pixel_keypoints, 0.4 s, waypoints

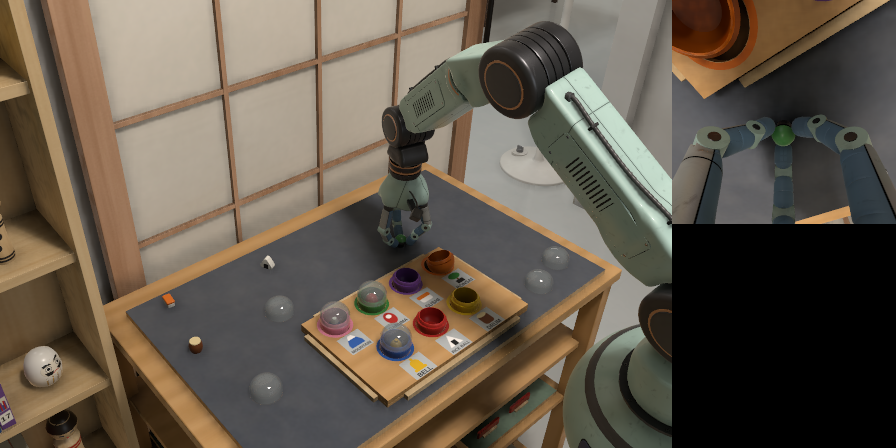R 128 25 1387, 0 81 59, -94 -20 28, 20, tips 0 -18 147, 16 8 146, -15 8 147. Base. Camera 861, 0 -81 -58

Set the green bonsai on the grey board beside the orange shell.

R567442500575522499552514501t500496500i504502501m496502500
